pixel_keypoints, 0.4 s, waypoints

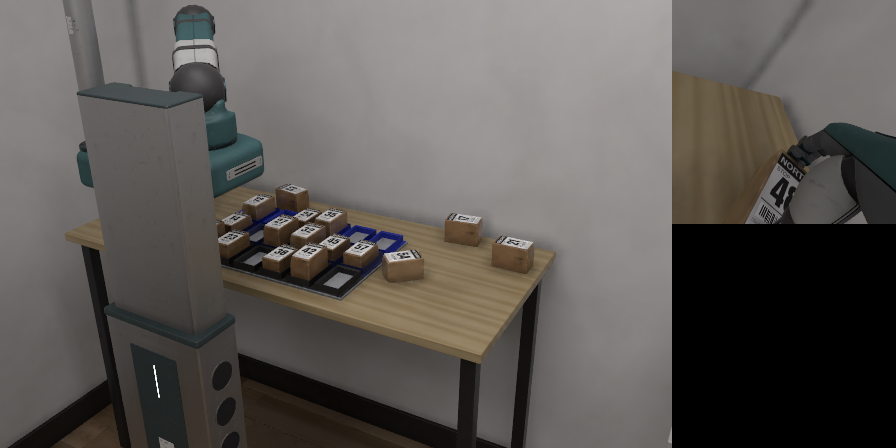R -395 -149 2187, 3 92 38, -16 -37 91, 94, tips 15 -8 124, 21 100 125, 4 101 125. Base. Camera 851, -3 -91 -40

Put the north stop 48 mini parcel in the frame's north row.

R404363460407430462410415459t500517503i500489502m500495500 B500500500
